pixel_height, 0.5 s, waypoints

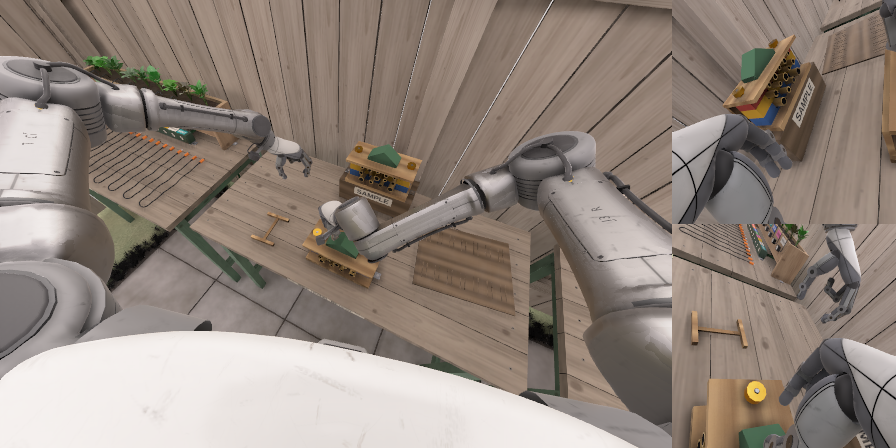R -19 598 372, -1 100 1, -44 -1 90, 20, tips 15 26 134, 17 76 135, 7 47 80, -11 44 71. L -145 569 593, 1 100 0, -95 1 -31, 59, tips 12 -13 134, 26 -88 135, 7 -88 135, -11 -44 72. Base. Camera 769, 0 83 55, 100 0 0

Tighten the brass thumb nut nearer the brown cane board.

R373249170499474499502t500500501i499502500m500500500r500500500 L294173200500500500499t500500500i500500500r500500500 B500500500
